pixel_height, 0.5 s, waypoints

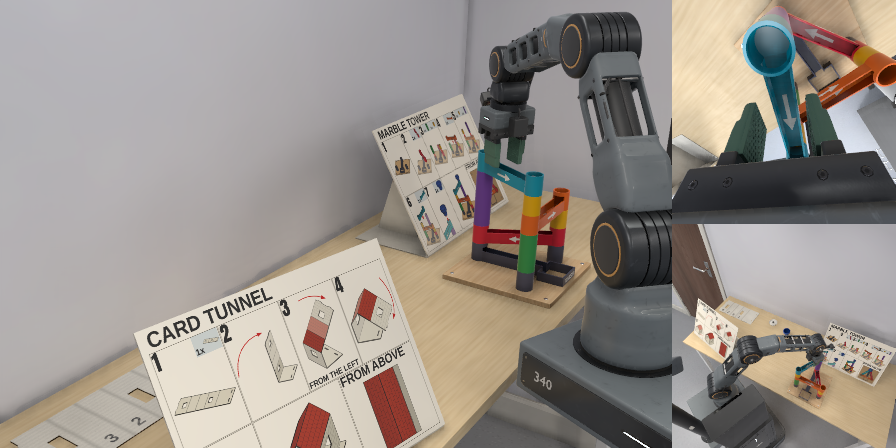R 333 509 1599, -1 100 2, 91 0 42, 42. Base. Camera 765, 0 38 93, 100 0 0

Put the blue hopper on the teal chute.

R468143292545495522512
